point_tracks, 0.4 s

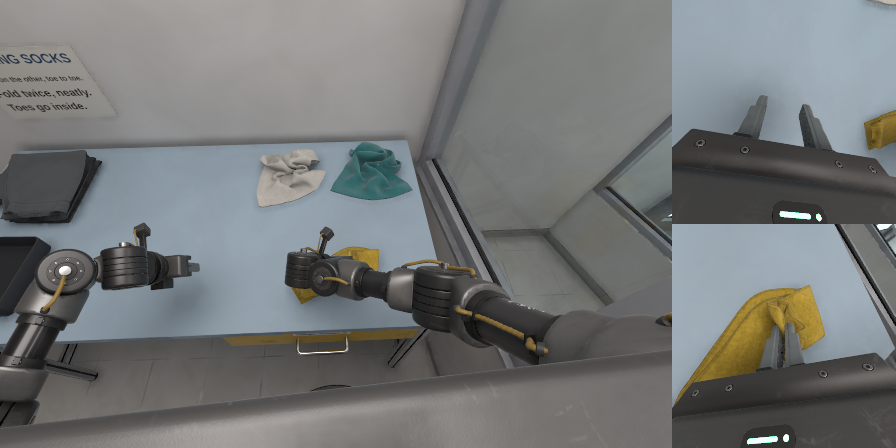R 37 109 868, 55 3 84, 84 -6 -54, 5. L -379 112 773, 4 15 99, 99 -11 -3, 44. Base. Head -6 56. Camera 1624, 0 -56 -83
0: (323.4, 265.3, 0.768)
1: (344.3, 261.8, 0.875)
2: (352.0, 261.9, 0.861)
10: (153.9, 267.3, 0.655)
11: (196.3, 266.2, 0.772)
12: (171.3, 269.0, 0.774)
base: (0.000, 0.000, 0.000)
head: (-0.104, 0.979)

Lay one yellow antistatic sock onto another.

0: (320.3, 266.3, 0.774)
1: (342.6, 262.9, 0.879)
2: (349.8, 263.0, 0.866)
10: (154.0, 267.4, 0.654)
11: (196.3, 266.3, 0.772)
12: (171.4, 269.0, 0.774)
